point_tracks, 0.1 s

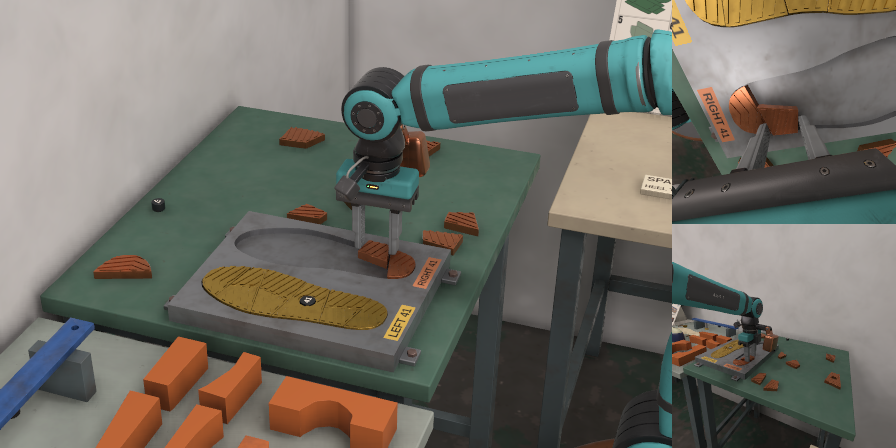R 61 27 1653, 1 85 53, -95 -16 28, 41. Camera 930, -1 -85 -52
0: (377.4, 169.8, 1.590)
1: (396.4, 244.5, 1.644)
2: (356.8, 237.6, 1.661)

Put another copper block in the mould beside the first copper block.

0: (377.7, 169.4, 1.591)
1: (401.4, 245.3, 1.642)
2: (352.1, 236.8, 1.664)
